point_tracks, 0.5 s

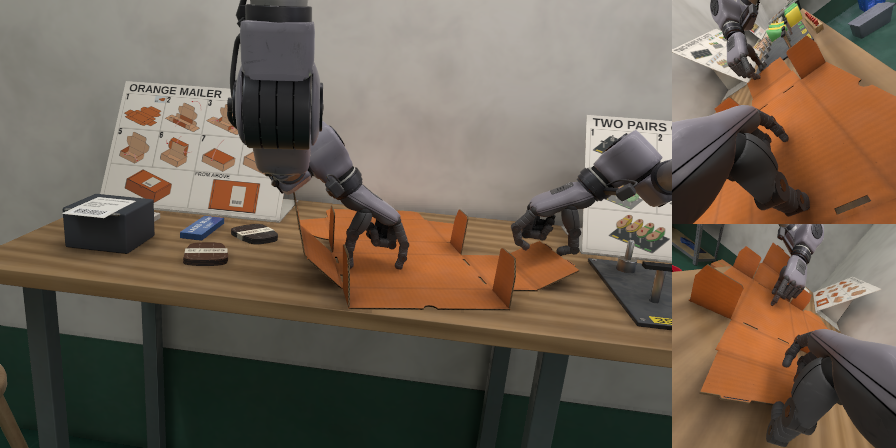R 374 52 1056, -13 94 31, -96 -19 19, 31, tips 14 14 109, 24 76 110, 5 43 74, -11 40 66, -27 38 59. L 70 65 1018, -5 96 29, -98 1 -20, 51, tips 17 1 124, 24 -87 125, 5 -44 69, -11 -41 62, -27 -38 56. Base. Camera 371, 6 -95 -29
0: (556.0, 188.3, 1.019)
1: (554.2, 254.2, 1.051)
2: (525.5, 248.5, 1.061)
3: (0.014, 0.014, 0.109)
4: (0.024, 0.076, 0.110)
5: (0.005, 0.043, 0.074)
6: (-0.011, 0.040, 0.066)
7: (-0.027, 0.038, 0.059)
10: (379.5, 193.7, 0.984)
11: (355.1, 260.3, 1.011)
12: (393.9, 259.4, 1.025)
13: (0.017, 0.001, 0.124)
14: (0.024, -0.087, 0.125)
15: (0.005, -0.044, 0.069)
16: (-0.011, -0.041, 0.062)
17: (-0.027, -0.038, 0.056)
base: (0.000, 0.000, 0.000)

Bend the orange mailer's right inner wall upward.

0: (553.0, 185.5, 1.016)
1: (549.2, 251.5, 1.048)
2: (523.4, 246.2, 1.057)
3: (0.017, 0.019, 0.107)
4: (0.024, 0.077, 0.110)
7: (-0.027, 0.037, 0.059)
10: (377.6, 202.1, 0.984)
11: (356.9, 267.9, 1.014)
12: (387.1, 267.4, 1.025)
13: (0.015, -0.005, 0.125)
14: (0.024, -0.088, 0.126)
15: (0.005, -0.043, 0.070)
16: (-0.012, -0.040, 0.062)
